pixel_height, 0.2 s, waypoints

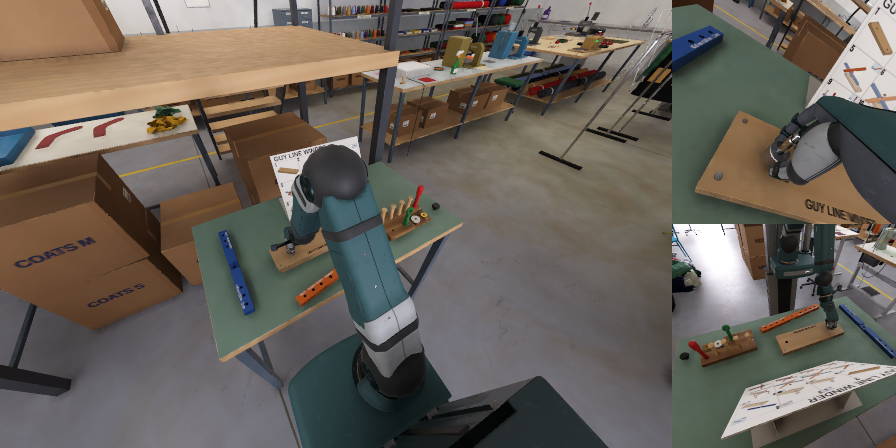R -181 705 532, -16 99 -6, -31 0 95, 12, tips 8 27 125, 20 64 124, 7 44 70. Base. Head -25 47. Camera 753, 0 73 69, 100 0 0

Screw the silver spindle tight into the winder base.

R289248049500500500488t510514497i497489497m500500501 B500500500 E501500
